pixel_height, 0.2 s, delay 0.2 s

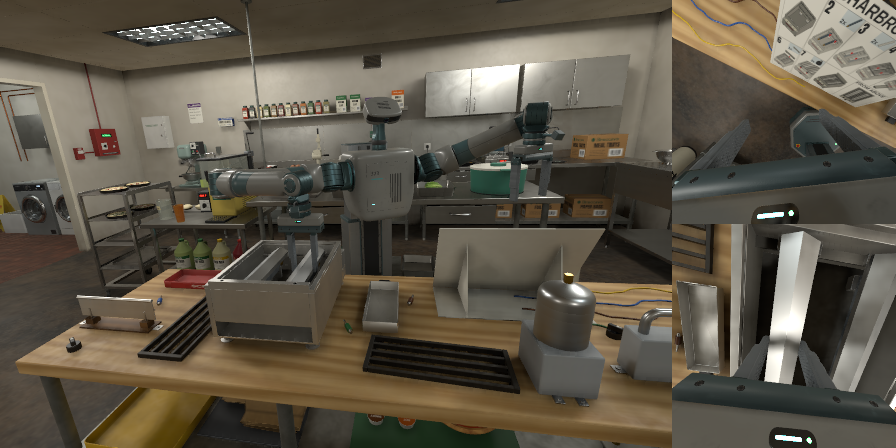R -118 396 933, 0 100 0, -98 0 19, 54. L 637 242 1090, 0 100 0, -92 0 -40, 128. Base. Camera 553, -2 27 96, 100 6 0

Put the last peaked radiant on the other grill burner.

R304268151500500500490 L528194311 B500500500
